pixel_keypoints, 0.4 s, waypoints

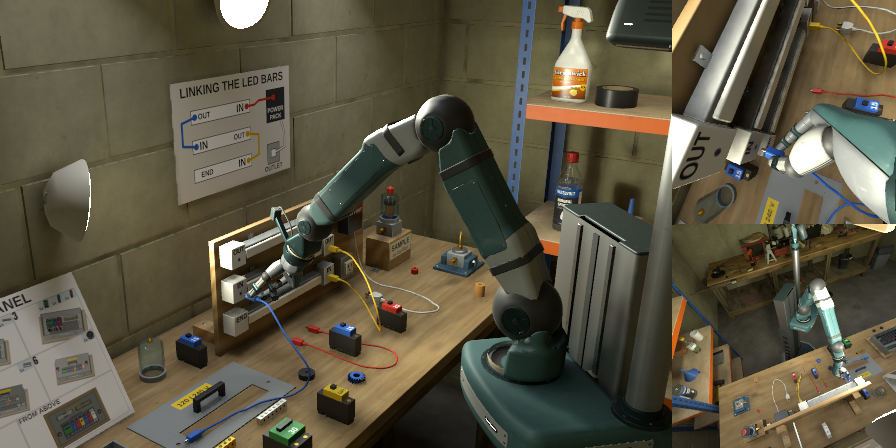R -171 155 1550, -81 58 9, 39 43 81, 3, tips 16 33 124, 16 57 126, 7 45 62. Base. Camera 822, 0 -94 -33

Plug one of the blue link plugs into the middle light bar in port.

R463556503417602504421606500t500510497i501491497m500500500 B500500500
